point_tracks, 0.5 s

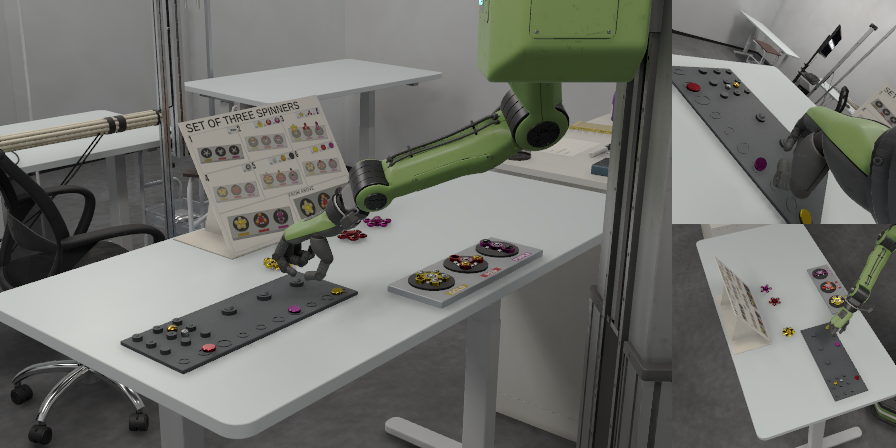R -62 97 1622, -10 92 37, -92 -23 33, 5, tips 17 32 107, 18 62 108, 6 43 74, -10 40 66. Camera 668, 0 -95 -32
0: (305.3, 214.9, 1.577)
1: (306.2, 280.1, 1.618)
2: (293.1, 276.5, 1.626)
3: (0.017, 0.032, 0.107)
4: (0.018, 0.062, 0.108)
5: (0.006, 0.043, 0.074)
6: (-0.010, 0.040, 0.066)

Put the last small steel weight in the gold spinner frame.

0: (224.0, 236.2, 1.512)
1: (233.0, 303.2, 1.553)
2: (219.1, 300.8, 1.561)
3: (0.018, 0.032, 0.107)
4: (0.018, 0.062, 0.107)
6: (-0.010, 0.041, 0.066)
